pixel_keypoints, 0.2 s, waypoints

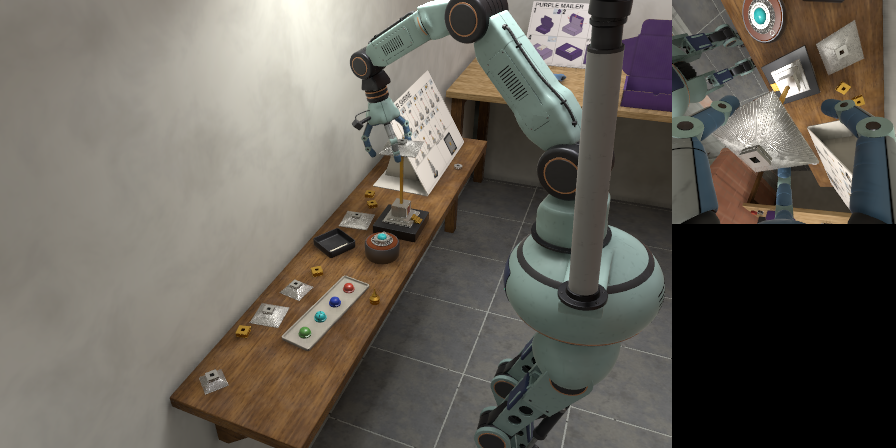R 153 -204 1618, 28 85 46, -16 -43 89, 105, tips 0 -63 147, 47 28 147, -55 32 147. Base. Camera 961, -5 -84 -54

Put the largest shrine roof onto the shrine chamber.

R545328503558399506551380498t500505501i500500500m505493501
